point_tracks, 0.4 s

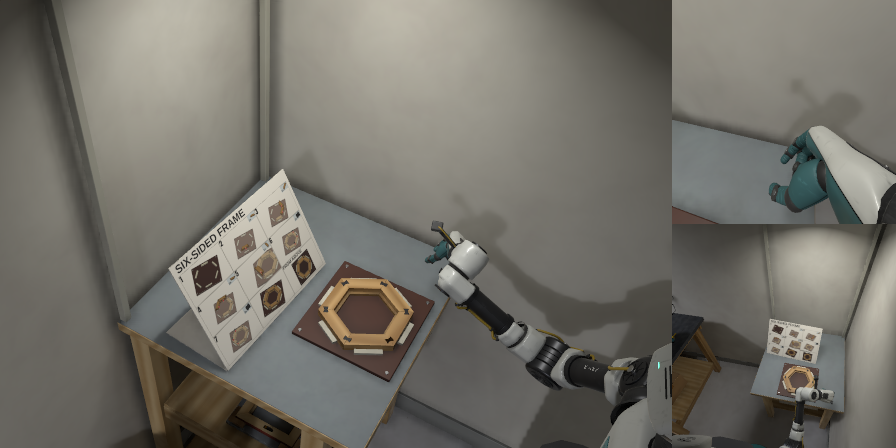R 255 78 1779, -50 36 79, 54 -58 61, 18, tips 15 24 125, 15 70 125, 6 43 74, -10 40 66, -21 39 60. Base. Camera 1390, 7 -71 -70
0: (462.5, 237.2, 1.684)
1: (429.4, 257.3, 1.767)
2: (436.0, 248.4, 1.790)
3: (0.015, 0.024, 0.125)
4: (0.015, 0.070, 0.125)
5: (0.006, 0.043, 0.074)
6: (-0.010, 0.040, 0.066)
7: (-0.021, 0.039, 0.060)
base: (0.000, 0.000, 0.000)

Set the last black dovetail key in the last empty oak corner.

0: (475.0, 243.2, 1.746)
1: (444.2, 266.2, 1.825)
2: (449.7, 257.4, 1.850)
4: (0.015, 0.069, 0.125)
5: (0.006, 0.043, 0.075)
7: (-0.021, 0.039, 0.059)
